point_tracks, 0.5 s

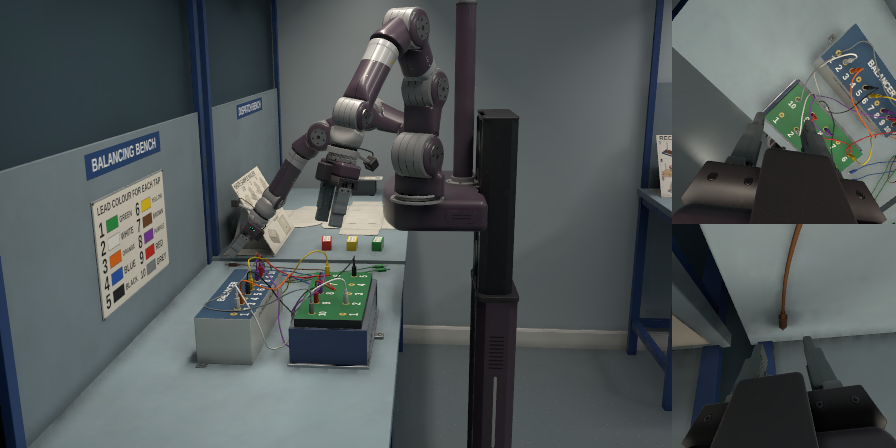R -338 88 2342, -62 77 11, 12 24 -96, 50. L -15 -12 1528, -21 97 12, -48 -21 85, 50. Base. Camera 696, -2 -97 -24
0: (253.7, 221.4, 2.328)
1: (231.4, 247.0, 2.376)
2: (231.0, 252.9, 2.308)
10: (339.8, 162.1, 1.513)
11: (320.3, 214.2, 1.557)
12: (336.0, 221.0, 1.498)
base: (0.000, 0.000, 0.000)

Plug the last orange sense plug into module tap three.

0: (253.5, 218.0, 2.326)
1: (231.2, 243.8, 2.373)
2: (230.9, 249.6, 2.305)
10: (340.0, 162.1, 1.513)
11: (320.4, 214.1, 1.557)
12: (336.0, 221.0, 1.498)
